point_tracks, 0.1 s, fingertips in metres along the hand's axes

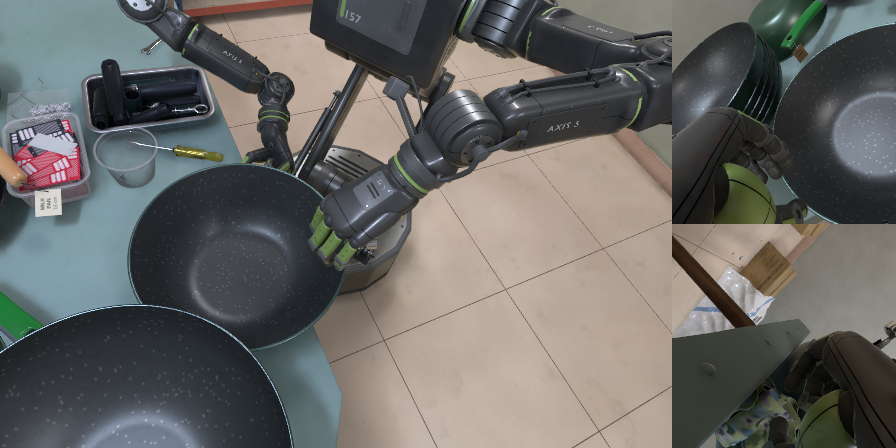R -169 -68 876, -58 69 -43, 72 68 12, 13, tips 18 27 106, 18 67 108, 6 43 75, -10 40 66, -21 39 60. L 6 18 610, -16 52 84, 89 -29 36, 26, tips 15 -26 124, 21 -67 125, 4 -67 125, -12 -68 121, -28 -70 109. Camera 750, 16 -53 -83
0: (287.4, 150.9, 0.928)
1: (243.3, 182.8, 0.874)
2: (255.8, 194.4, 0.878)
3 thumb: (0.018, 0.027, 0.106)
4 index: (0.018, 0.067, 0.108)
5 middle: (0.006, 0.043, 0.075)
6 ring: (-0.010, 0.040, 0.066)
7 little: (-0.021, 0.039, 0.060)
10: (357.1, 184.5, 0.510)
11: (354.0, 231.3, 0.618)
12: (324.3, 241.6, 0.602)
13 thumb: (0.015, -0.026, 0.124)
14 index: (0.021, -0.067, 0.125)
15 middle: (0.004, -0.067, 0.125)
16 ring: (-0.012, -0.068, 0.121)
17 little: (-0.028, -0.070, 0.109)

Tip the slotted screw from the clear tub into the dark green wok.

0: (288.5, 143.1, 0.917)
1: (243.2, 176.6, 0.872)
2: (255.9, 188.1, 0.875)
4 index: (0.017, 0.068, 0.107)
10: (357.1, 184.5, 0.510)
11: (353.9, 231.4, 0.618)
12: (324.4, 241.6, 0.602)
15 middle: (0.003, -0.067, 0.125)
17 little: (-0.028, -0.069, 0.110)
